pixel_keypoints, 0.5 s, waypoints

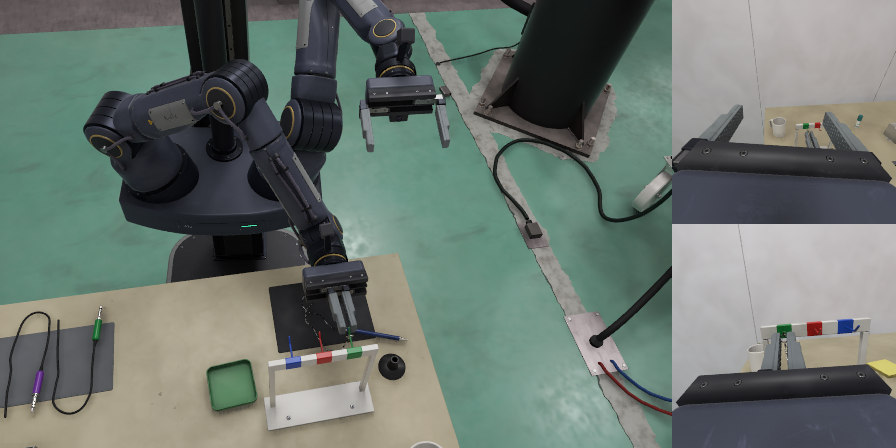R 18 169 955, 21 68 -70, -98 12 -18, 8. L 115 -133 906, 8 86 -51, -100 6 -4, 110. Camera 1054, 8 -59 -80

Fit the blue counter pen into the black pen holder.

R496576495521653495502658494 L560293500530378500610371500
